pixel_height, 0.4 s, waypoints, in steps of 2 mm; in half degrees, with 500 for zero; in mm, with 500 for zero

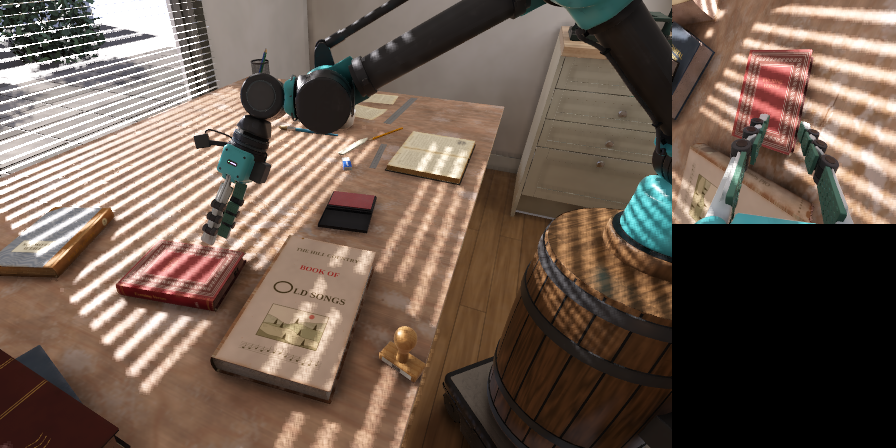R -222 418 570, -40 86 -32, 19 42 89, 45. Camera 1240, 0 58 82, 100 1 0

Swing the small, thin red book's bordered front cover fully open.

R217233407500500500500
